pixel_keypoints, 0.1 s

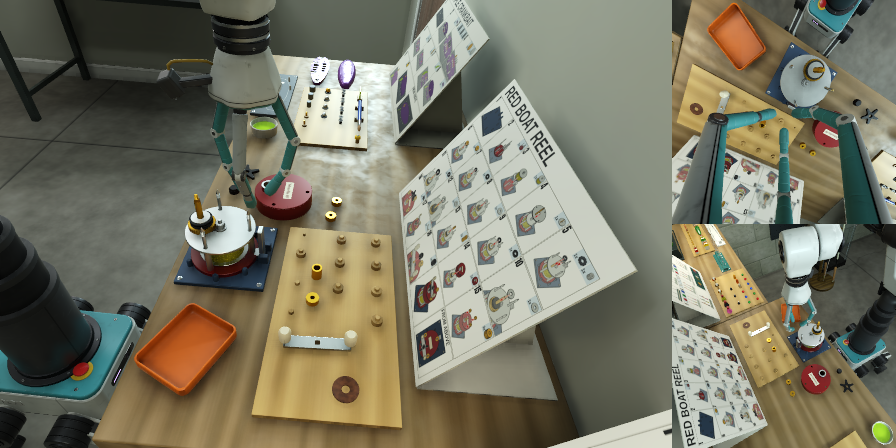R -116 -46 579, -7 73 68, 7 -68 73, 28, tips 0 -20 199, 17 10 199, -18 11 200. Base. Camera 530, 6 -73 -68

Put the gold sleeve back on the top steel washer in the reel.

R467378515463504510469468515t500500500i500500500m500500499 B500500500
